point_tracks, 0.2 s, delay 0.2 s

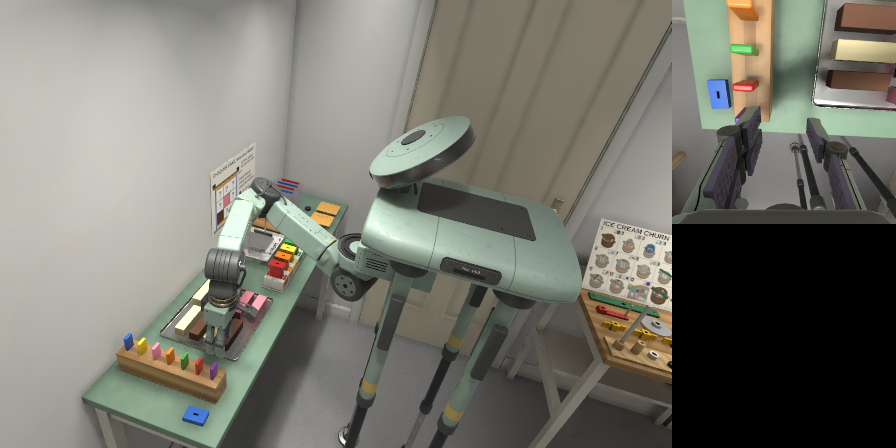R -286 290 971, -18 82 54, 22 -50 84, 48. Base. Camera 947, 14 -84 -53
0: (221.6, 305.3, 0.906)
1: (213.9, 349.8, 0.943)
2: (226.4, 329.3, 0.999)
base: (0.000, 0.000, 0.000)

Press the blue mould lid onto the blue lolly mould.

0: (196.8, 339.1, 0.828)
1: (191.0, 386.8, 0.863)
2: (205.7, 362.4, 0.920)
